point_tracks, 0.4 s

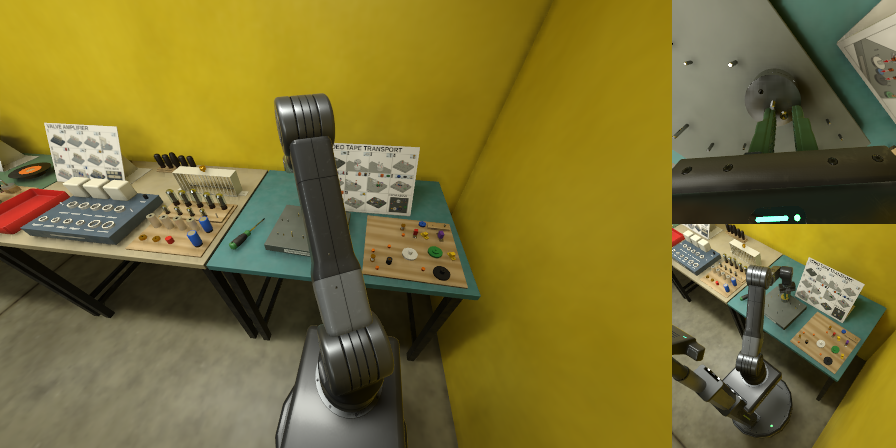R -85 -62 942, 0 72 69, 72 -48 50, 18. Base. Head 8 43. Camera 1529, 0 -72 -69
0: (312.9, 184.1, 0.859)
1: (311.2, 210.2, 0.932)
2: (318.2, 206.2, 0.951)
base: (0.000, 0.000, 0.000)
head: (0.141, 0.759)

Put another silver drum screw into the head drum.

0: (313.1, 181.3, 0.849)
1: (311.4, 207.9, 0.923)
2: (318.5, 204.0, 0.941)
